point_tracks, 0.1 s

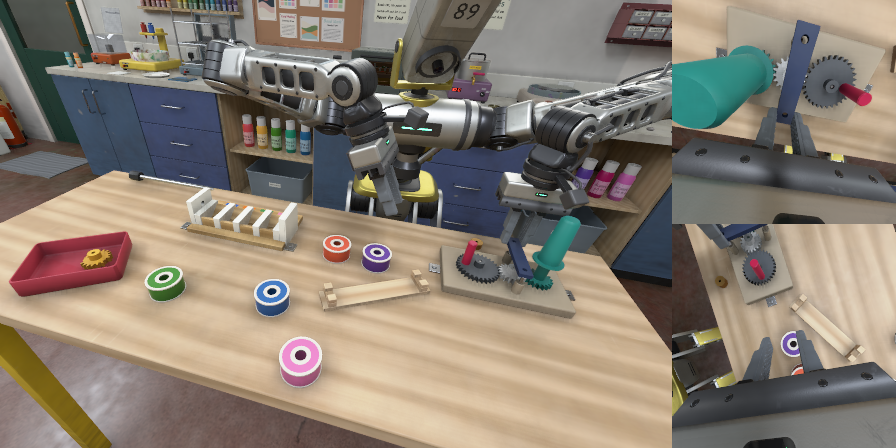R 102 -38 545, 37 85 38, -36 51 -78, 34. L 345 27 591, -5 83 56, -97 -18 19, 21. Base. Camera 411, 5 -83 -56
0: (370.6, 137.5, 0.499)
1: (395.2, 195.0, 0.566)
2: (388.8, 208.8, 0.524)
10: (539.8, 180.6, 0.524)
11: (502.2, 234.7, 0.594)
12: (524.7, 238.8, 0.587)
base: (0.000, 0.000, 0.000)

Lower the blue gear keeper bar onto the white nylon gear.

0: (371.0, 137.7, 0.499)
1: (395.4, 195.2, 0.567)
2: (389.1, 209.0, 0.524)
10: (540.2, 181.8, 0.524)
11: (508.2, 236.8, 0.593)
12: (519.4, 238.9, 0.589)
